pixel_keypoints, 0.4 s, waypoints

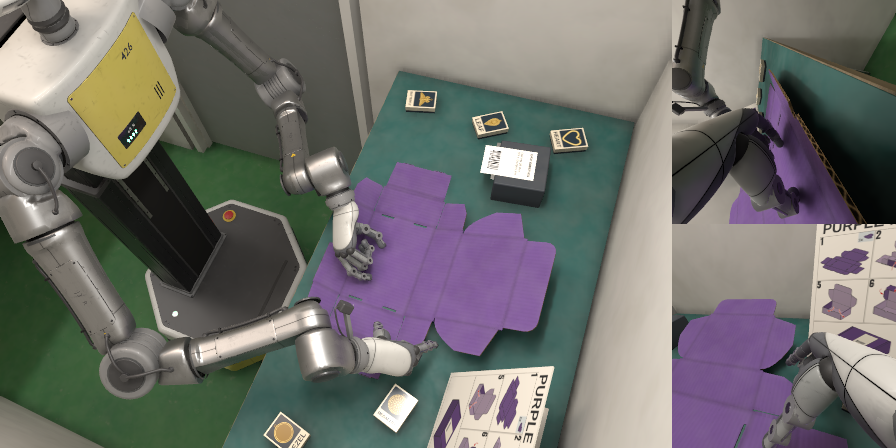R 142 222 1158, 32 -15 93, 90 34 -26, 72, tips 9 -10 133, 16 108 136, 7 47 81, -11 43 72. L 85 81 1289, 73 53 42, 36 -83 43, 43, tips 12 -10 130, 16 -92 132, 7 -47 80, -11 -44 72. Base. Camera 1188, -13 -47 -87

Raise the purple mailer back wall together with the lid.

R580709507571657505616690505t500500500i500505498m500499500r500499499 L494515520542537511532575507t500502501i500500501m500500500r500500500 B500500500
